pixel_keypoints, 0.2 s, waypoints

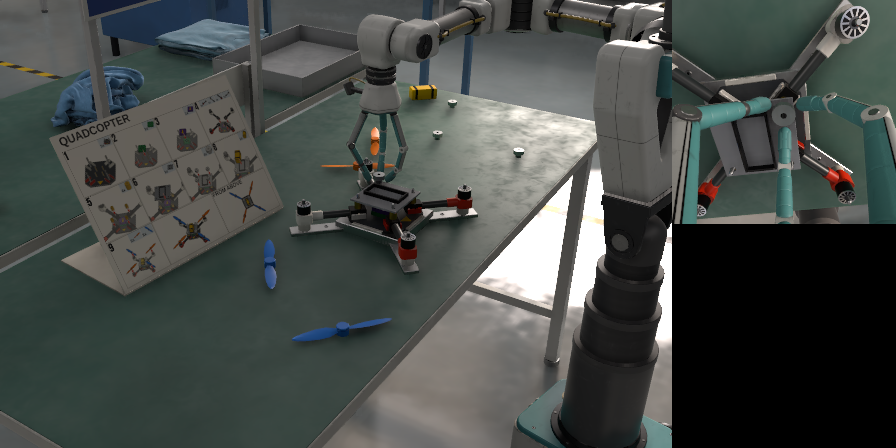R 90 -105 1685, 1 87 48, 94 -17 28, 32, tips 0 -23 200, 19 11 199, -19 12 200. Base. Camera 817, 0 -87 -49

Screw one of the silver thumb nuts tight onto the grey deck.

R543346501533430498550421504t500500500i500500501m500500500
